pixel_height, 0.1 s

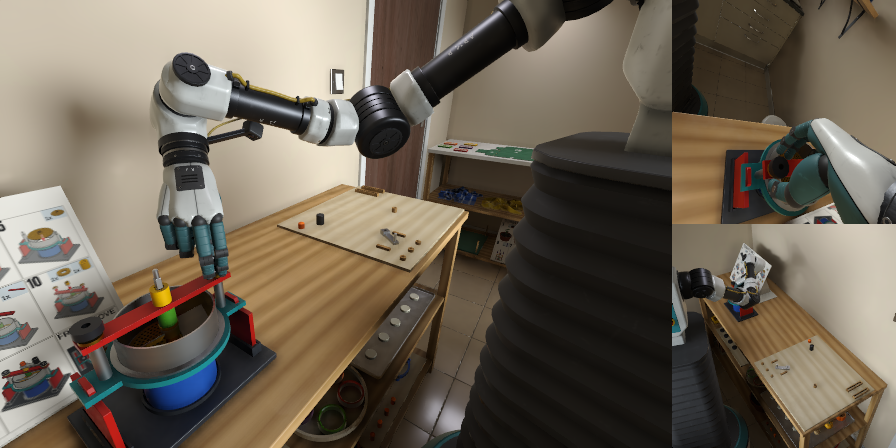R -174 243 402, -1 100 0, 39 0 -92, 35, tips 15 22 125, 24 72 125, 7 72 125, -10 41 66, -22 39 60. Base. Camera 425, 1 41 91, 100 -2 0

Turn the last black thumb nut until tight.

R212259183501481499499t500500500i500500500m500500500r500500500l500500500 B500500500
